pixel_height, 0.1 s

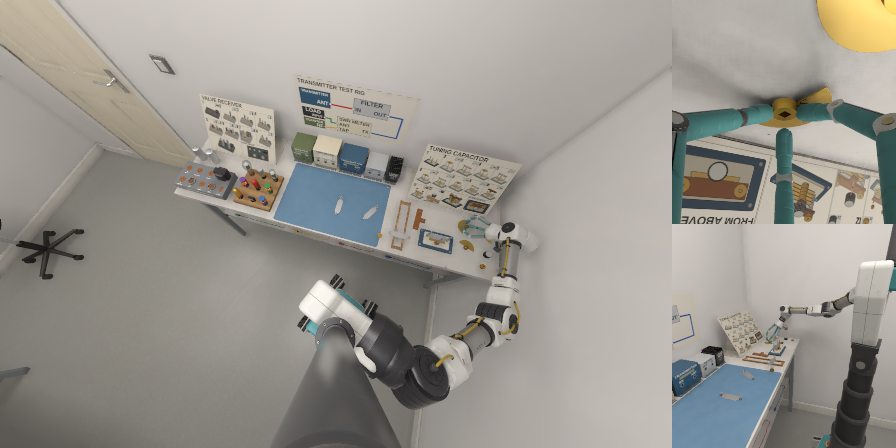R 675 1088 415, -20 82 54, -94 -32 14, 19, tips 0 -17 199, 15 10 199, -10 6 198. Base. Camera 1104, -1 93 36, 100 1 0

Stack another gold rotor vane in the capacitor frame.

R469223046500501499485t500503499i496496499m500500500 B500500500
